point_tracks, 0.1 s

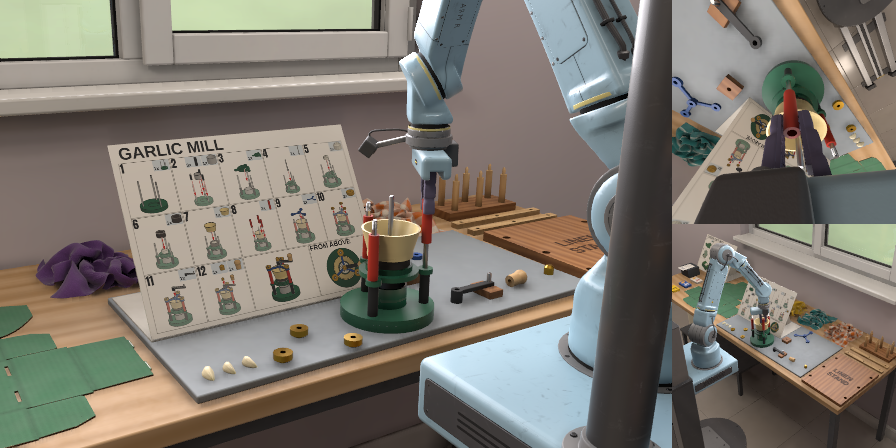R 140 -33 1151, 0 96 29, 4 29 -96, 15. Base. Camera 1252, 1 -96 -29
0: (428.4, 124.2, 1.116)
1: (424.1, 198.5, 1.168)
2: (427.7, 204.5, 1.134)
base: (0.000, 0.000, 0.000)

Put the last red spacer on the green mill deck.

0: (428.3, 142.2, 1.124)
1: (424.2, 215.8, 1.173)
2: (427.3, 221.3, 1.144)
